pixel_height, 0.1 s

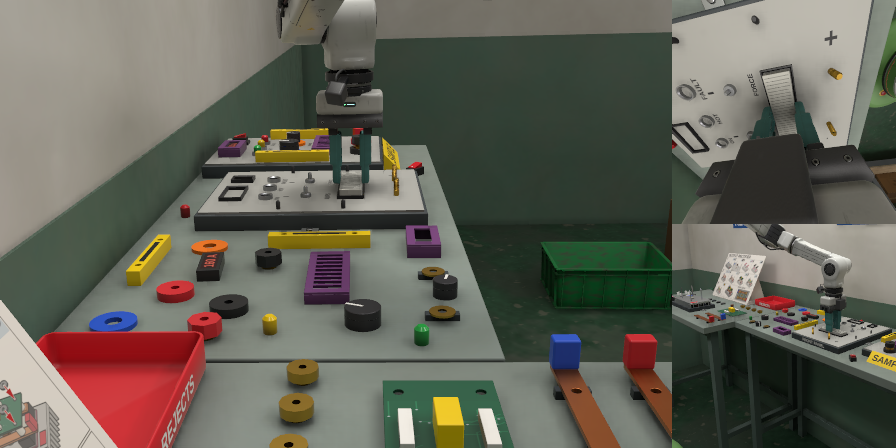R 16 261 1072, 0 100 0, 100 0 -4, 31. Base. Camera 310, -1 30 95, 100 3 0

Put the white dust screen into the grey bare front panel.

R350176045500500500497 B500500500
